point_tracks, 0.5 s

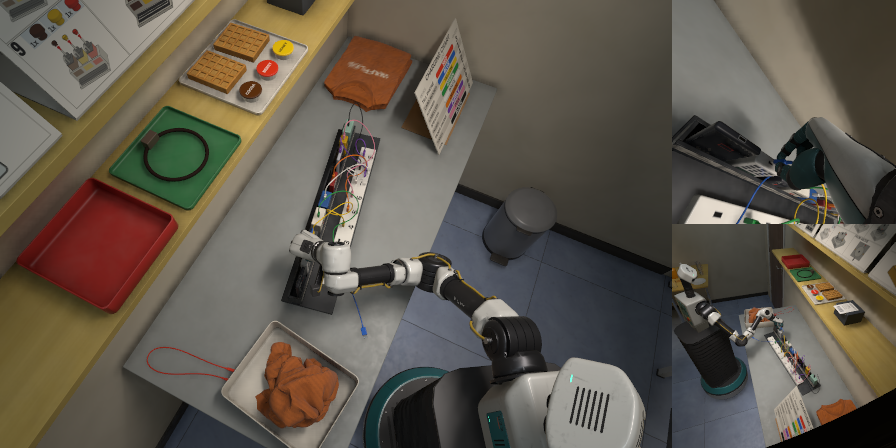R -91 87 1302, 5 15 99, -92 -38 10, 0, tips 13 39 123, 17 55 125, 6 45 63, -10 43 56, -22 42 51. Base. Camera 1352, 2 -45 -89
0: (299.5, 248.2, 1.184)
1: (307.8, 253.0, 1.301)
2: (301.8, 250.5, 1.303)
3: (0.013, 0.039, 0.123)
4: (0.017, 0.055, 0.125)
5: (0.006, 0.045, 0.063)
6: (-0.010, 0.043, 0.056)
7: (-0.022, 0.042, 0.051)
base: (0.000, 0.000, 0.000)

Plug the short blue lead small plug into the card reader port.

0: (298.8, 254.2, 1.187)
1: (308.3, 253.3, 1.306)
2: (302.4, 250.7, 1.308)
3: (0.017, 0.059, 0.115)
4: (0.020, 0.034, 0.115)
